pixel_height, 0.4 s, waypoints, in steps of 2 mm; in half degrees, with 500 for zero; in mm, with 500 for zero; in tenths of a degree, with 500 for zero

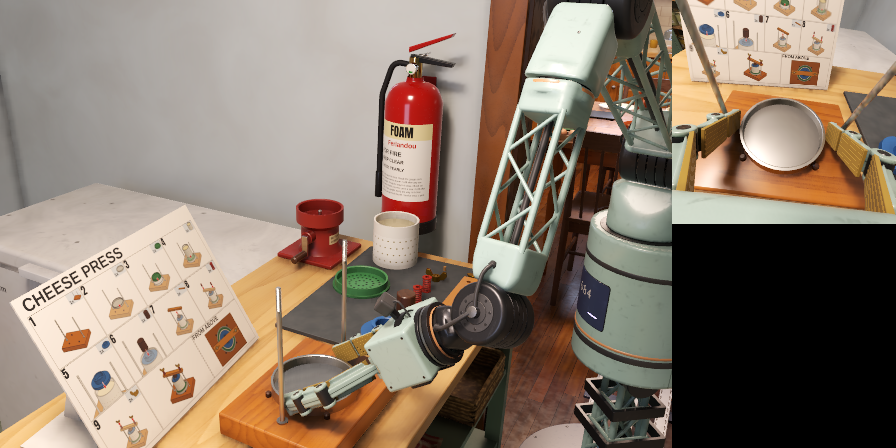R -28 643 916, -71 58 40, 49 0 87, 150. Base. Camera 1582, 0 38 93, 100 -1 0

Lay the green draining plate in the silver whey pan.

R327372477500501500500 B500500500
